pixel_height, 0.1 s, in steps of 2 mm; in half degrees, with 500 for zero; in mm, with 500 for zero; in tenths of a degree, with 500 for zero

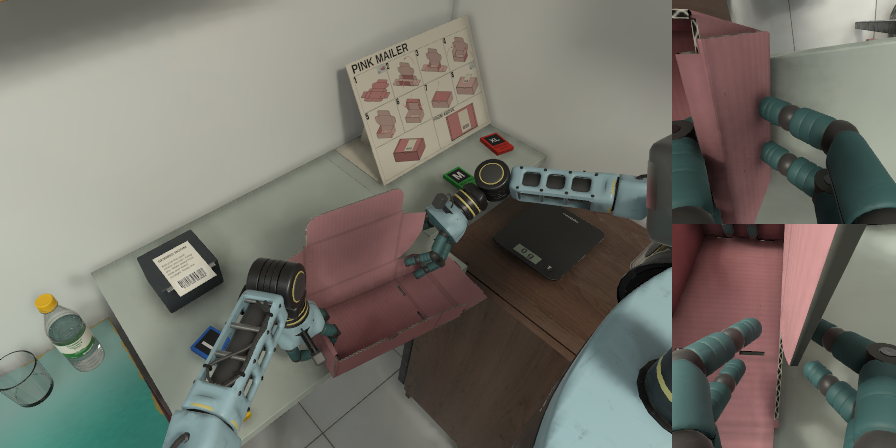R 134 723 607, -75 52 -40, -50 -6 86, 29, tips 19 -23 131, 19 22 131, -19 23 131, -19 -39 134. L -54 757 422, 15 98 9, -85 18 -49, 2, tips 19 -10 125, 19 -28 131, -19 -29 132, -19 -11 124. Base. Camera 1639, -1 72 69, 100 1 0

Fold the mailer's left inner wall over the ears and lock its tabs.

R425240470496498504501i500500500m500500500r500516497 L308349440500497500498t500490493i500528489m500525492r500482485 B500500500
